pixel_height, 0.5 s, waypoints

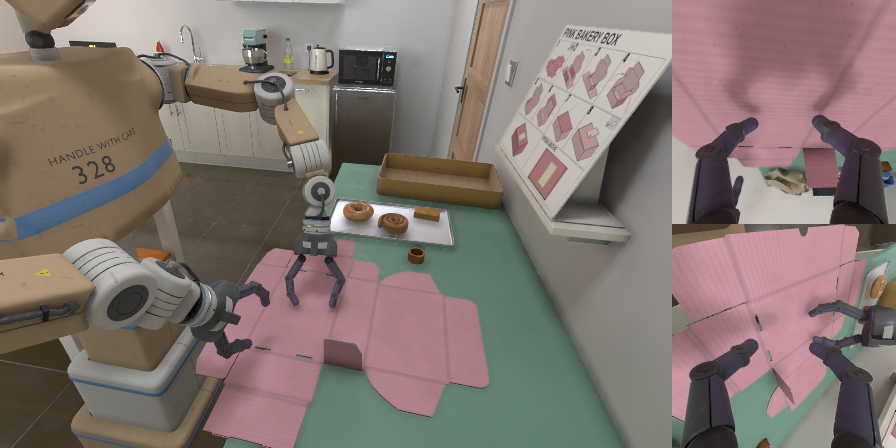R -134 483 453, 35 77 53, 35 -64 69, 60, tips 0 -39 147, 0 38 147. L -36 544 577, -3 89 -46, 100 -1 -7, 64, tips 0 42 146, 0 -39 147. Base. Camera 573, 1 52 86, 100 -2 0

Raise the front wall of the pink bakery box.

R224294070509526501501t500501500i500500500 L318310023494492500484t500494500i500503500 B500500500
